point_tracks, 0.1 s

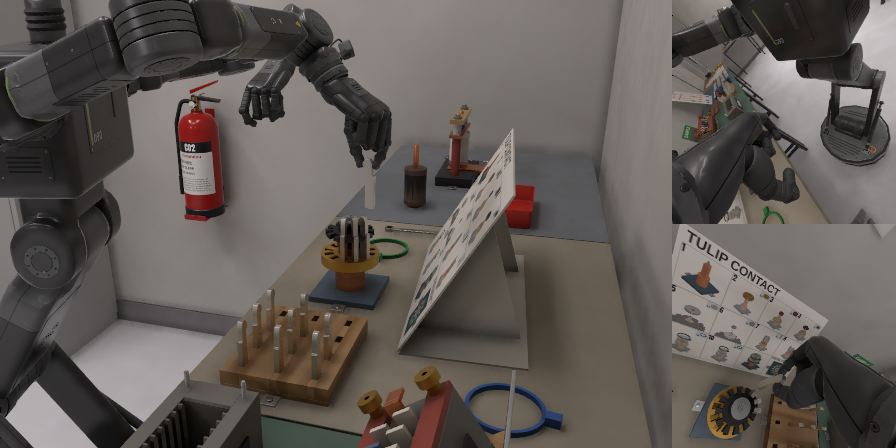R 53 -105 1048, 3 94 34, 86 15 -49, 4, tips 15 33 124, 17 60 126, 7 45 63, -10 42 56, -22 41 51. L -151 -205 1330, 1 94 35, 55 -30 78, 30, tips 16 -16 107, 16 -78 108, 6 -43 74, -10 -40 66, -21 -39 59. Base. Camera 1430, -1 -93 -36
0: (366.1, 85.9, 1.008)
1: (360.7, 158.8, 1.054)
2: (373.5, 160.3, 1.042)
3: (0.015, 0.033, 0.124)
4: (0.017, 0.060, 0.126)
5: (0.007, 0.045, 0.063)
6: (-0.010, 0.042, 0.056)
7: (-0.022, 0.041, 0.051)
10: (259.9, 66.4, 1.287)
11: (270.5, 122.8, 1.349)
12: (255.4, 127.1, 1.310)
13: (0.016, -0.016, 0.107)
14: (0.016, -0.078, 0.108)
15: (0.006, -0.043, 0.074)
16: (-0.010, -0.040, 0.066)
17: (-0.021, -0.039, 0.059)
base: (0.000, 0.000, 0.000)

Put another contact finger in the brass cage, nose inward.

0: (367.4, 100.4, 1.032)
1: (363.1, 171.3, 1.077)
2: (374.4, 172.0, 1.071)
3: (0.018, 0.049, 0.118)
4: (0.019, 0.043, 0.119)
6: (-0.011, 0.042, 0.057)
7: (-0.021, 0.040, 0.052)
10: (260.0, 66.4, 1.287)
11: (270.6, 122.9, 1.349)
12: (255.4, 127.2, 1.310)
15: (0.006, -0.043, 0.073)
17: (-0.021, -0.039, 0.060)
